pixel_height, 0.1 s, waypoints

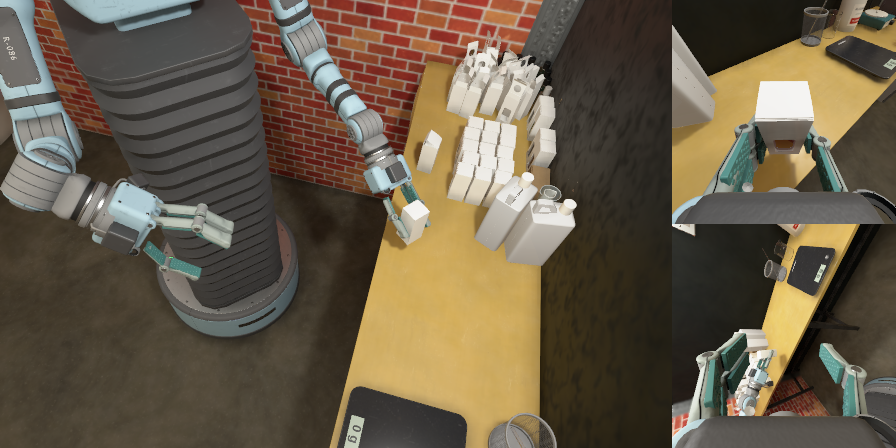R -170 575 341, 81 57 -9, -58 79 -19, 90. L 189 790 549, 46 57 -68, -82 -1 -57, 39. Camera 890, 3 82 57, 100 -3 0

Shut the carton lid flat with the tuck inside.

R207252314500499500500 L417216093501492499497
